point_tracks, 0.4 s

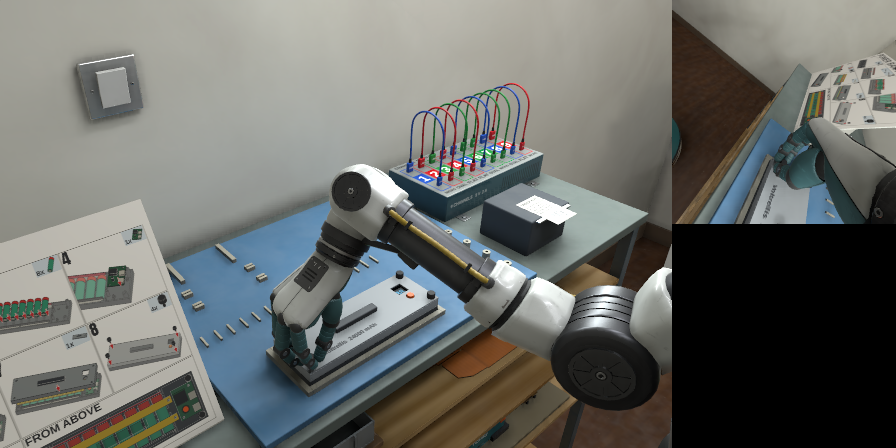R -30 174 743, 2 85 52, -77 34 -53, 3, tips 15 38 124, 21 52 125, 4 58 126, -13 50 122, -28 52 109. Base. Camera 595, -1 -86 -51
0: (308.2, 282.3, 0.680)
1: (318.7, 351.6, 0.749)
2: (304.9, 359.7, 0.737)
3: (0.015, 0.038, 0.124)
4: (0.021, 0.052, 0.125)
5: (0.004, 0.058, 0.126)
6: (-0.013, 0.050, 0.122)
7: (-0.028, 0.052, 0.109)
base: (0.000, 0.000, 0.000)

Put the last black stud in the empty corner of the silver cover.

0: (309.2, 284.6, 0.678)
1: (318.9, 354.4, 0.746)
2: (306.7, 361.5, 0.735)
3: (0.015, 0.043, 0.123)
4: (0.021, 0.051, 0.124)
5: (0.005, 0.052, 0.123)
6: (-0.013, 0.051, 0.122)
7: (-0.028, 0.051, 0.109)
